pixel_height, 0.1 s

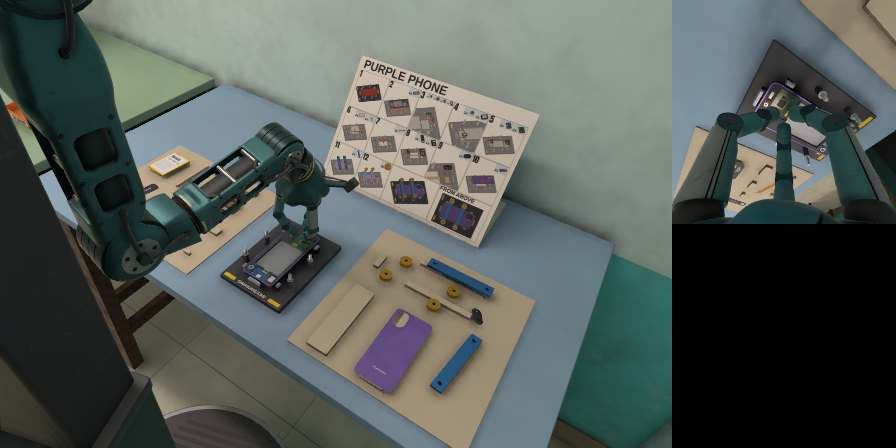R -31 655 683, 0 100 0, -52 0 -86, 13, tips 0 -15 152, 13 7 153, -13 7 153. Base. Camera 719, 4 68 73, 100 -6 0

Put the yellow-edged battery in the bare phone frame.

R294222070500487500523t500486500i512507500m488507500 B500500500
